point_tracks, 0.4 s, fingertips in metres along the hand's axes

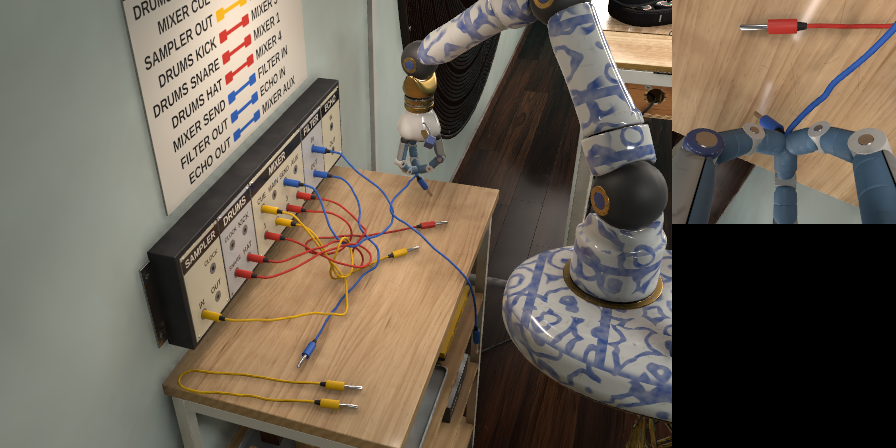R 176 -114 1596, 4 83 55, -93 -16 32, 0, tips 0 -7 134, 8 6 134, -4 4 133. Base. Camera 896, -5 -83 -56
0: (417.7, 119.5, 1.530)
1: (421.2, 170.8, 1.593)
2: (412.2, 169.5, 1.599)
3 thumb: (0.000, -0.007, 0.134)
4 index: (0.008, 0.006, 0.134)
5 middle: (-0.004, 0.004, 0.133)
base: (0.000, 0.000, 0.000)

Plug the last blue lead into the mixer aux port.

0: (418.1, 118.5, 1.534)
1: (421.6, 169.7, 1.597)
2: (412.6, 168.4, 1.604)
3 thumb: (0.000, 0.005, 0.126)
4 index: (-0.007, -0.004, 0.122)
5 middle: (0.007, -0.004, 0.122)
